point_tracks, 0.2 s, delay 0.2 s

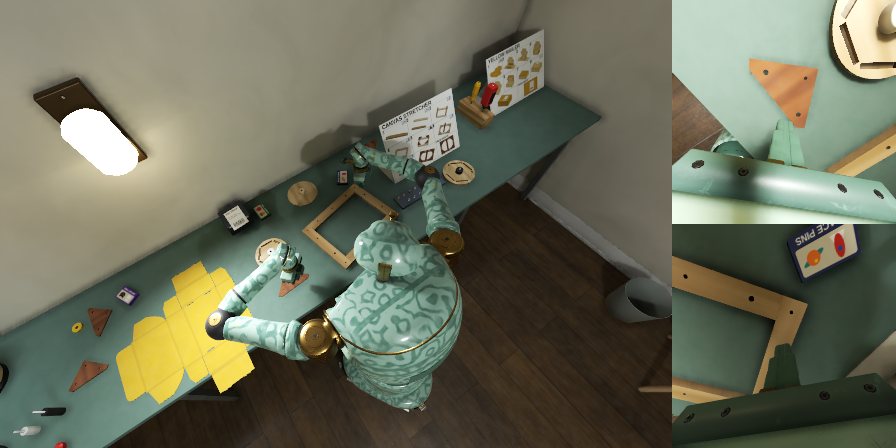R 120 -185 1429, 9 51 86, 21 -85 48, 0. L -159 215 1224, 9 51 85, 22 -85 48, 0. Base. Camera 1999, -9 -51 -86
0: (360.0, 166.9, 1.326)
1: (360.1, 185.5, 1.425)
2: (360.9, 182.1, 1.434)
10: (289.2, 264.5, 1.121)
11: (296.4, 273.9, 1.229)
12: (294.9, 278.5, 1.219)
base: (0.000, 0.000, 0.000)

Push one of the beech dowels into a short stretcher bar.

0: (360.2, 166.8, 1.327)
1: (360.3, 185.5, 1.424)
2: (361.1, 182.0, 1.435)
10: (289.4, 264.5, 1.121)
11: (296.5, 273.9, 1.228)
12: (295.1, 278.5, 1.219)
base: (0.007, 0.019, -0.038)
